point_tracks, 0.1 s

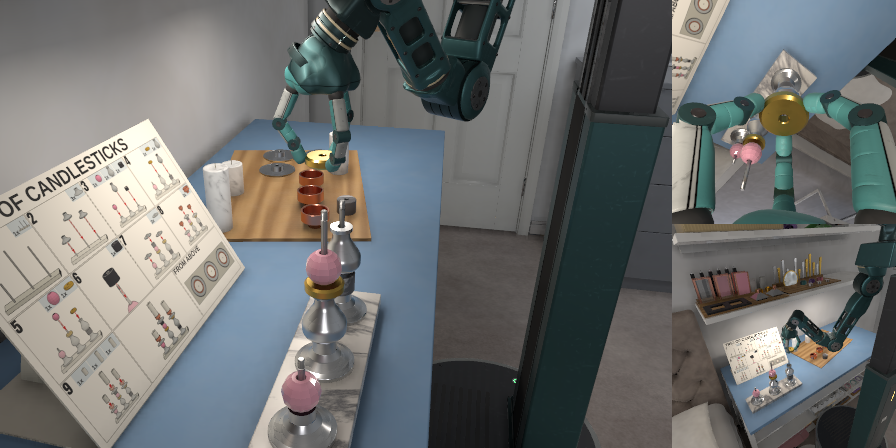R -19 -98 797, -2 89 45, 100 4 -5, 43, tips 0 -30 152, 26 15 152, -26 15 152. Base. Camera 1285, 1 -89 -45
0: (321.9, 66.9, 0.743)
1: (299.1, 152.6, 0.798)
2: (343.9, 154.2, 0.795)
3: (0.000, -0.030, 0.152)
4: (0.026, 0.015, 0.152)
5: (-0.026, 0.015, 0.152)
base: (0.000, 0.000, 0.000)

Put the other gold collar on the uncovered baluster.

0: (335.5, 75.1, 0.717)
1: (316.4, 164.4, 0.768)
2: (351.7, 163.7, 0.773)
3: (0.000, -0.018, 0.148)
4: (0.010, 0.006, 0.145)
5: (-0.010, 0.006, 0.145)
